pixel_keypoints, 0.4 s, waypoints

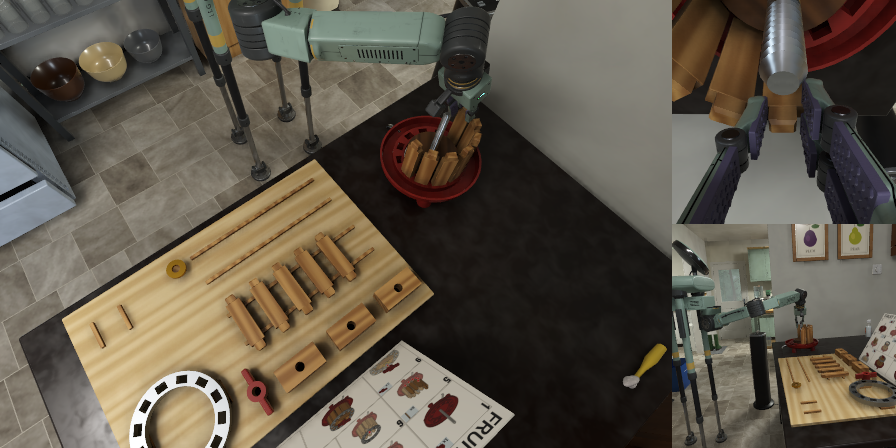R 277 -247 789, 32 14 94, -61 -72 32, 25. Base. Camera 1551, 0 -41 -91

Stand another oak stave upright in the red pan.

R631272460637330466619308469 B500500500
